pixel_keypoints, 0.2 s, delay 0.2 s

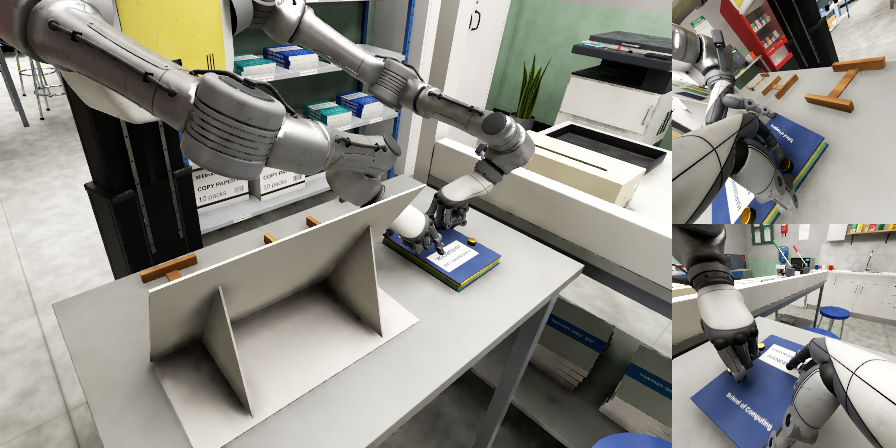R 176 34 926, 26 48 84, 81 37 -46, 73, tips 9 -11 132, 16 110 135, 7 47 81, -11 43 72. L 255 10 990, -7 84 54, 94 -12 31, 11, tips 17 -31 122, 19 -69 123, 7 -47 75, -11 -43 67. Base. Camera 565, 4 -84 -55

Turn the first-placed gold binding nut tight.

R570488510561518505593538513t501505501i497487502m500500500r501500500 L617436505608499513606510492t500500500i499499500m500500502r500500501 B500500500
